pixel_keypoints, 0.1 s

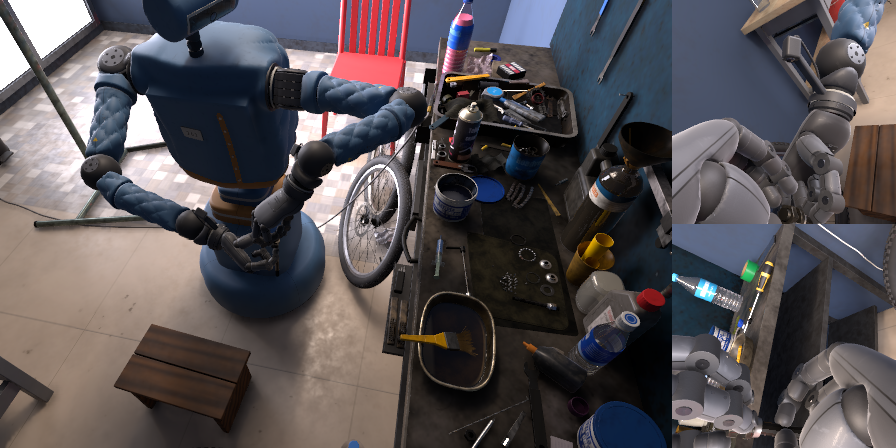R -134 59 984, 97 -20 12, 22 95 -23, 0, tips 17 36 108, 24 52 109, 6 45 63, -14 43 56. L -139 24 944, 0 64 77, 88 -37 31, 24, tips 17 -27 123, 25 -67 124, 6 -67 124, -13 -40 67. Camera 876, 0 -65 -76

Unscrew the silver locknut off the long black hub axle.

R392551500t505515495i499481482m500500500r500500500 L432460501447513495430516506t500499500i500500500m500500500r500500500
